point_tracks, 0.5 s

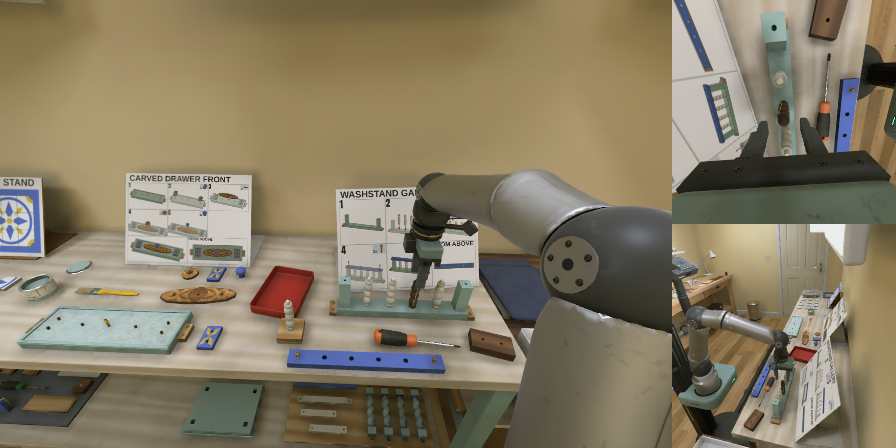R 201 126 665, 0 86 52, -5 51 -86, 45. Camera 584, 0 -86 -52
0: (425.7, 233.2, 0.603)
1: (414.4, 265.6, 0.693)
2: (420.1, 283.6, 0.637)

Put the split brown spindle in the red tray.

0: (423.4, 246.8, 0.623)
1: (412.7, 276.4, 0.713)
2: (418.0, 294.9, 0.657)
